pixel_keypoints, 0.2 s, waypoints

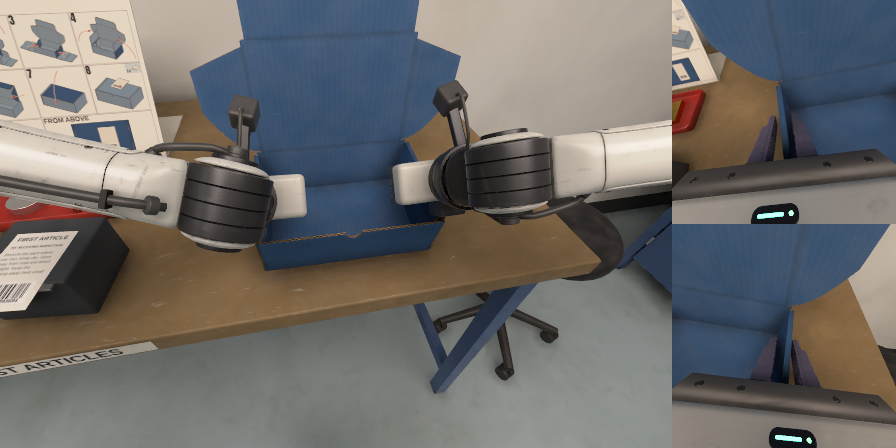R 120 -72 518, -10 -11 99, 99 -14 8, 27. L -121 -43 490, -14 -11 98, 99 -9 13, 26. Base. Head -6 46. Camera 373, 0 -69 -72

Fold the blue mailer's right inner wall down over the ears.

R613392396563415421589412422 L405421388434435417405438419 E499500
